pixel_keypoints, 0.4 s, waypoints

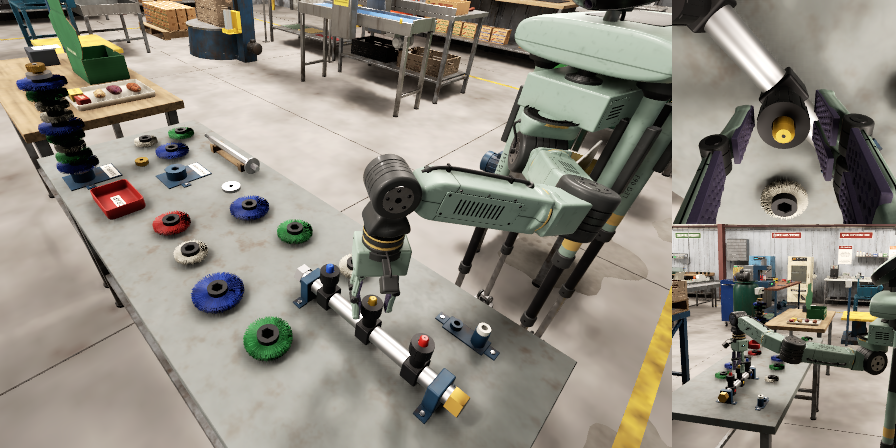R 65 141 645, -5 79 62, -100 1 -8, 47. Base. Camera 617, 5 -79 -61

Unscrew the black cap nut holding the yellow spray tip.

R543542500549633465522600533
